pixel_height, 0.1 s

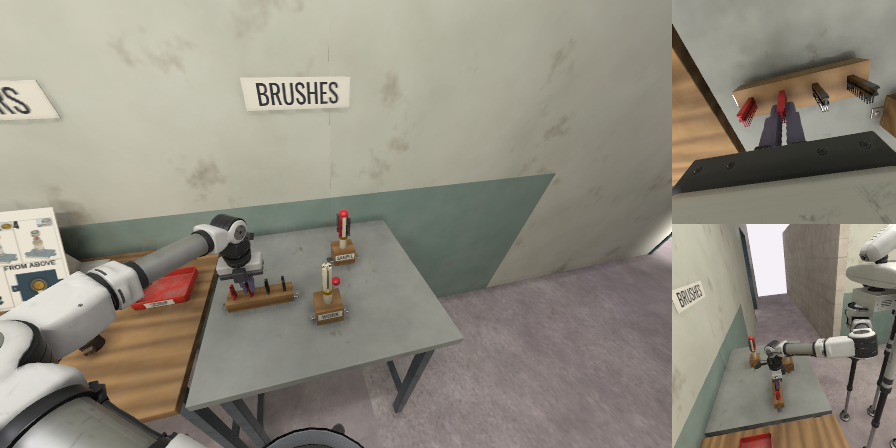R -261 550 432, -1 100 1, 98 1 22, 8. Base. Camera 629, 0 59 81, 100 0 0

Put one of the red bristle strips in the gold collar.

R246280111500499500499
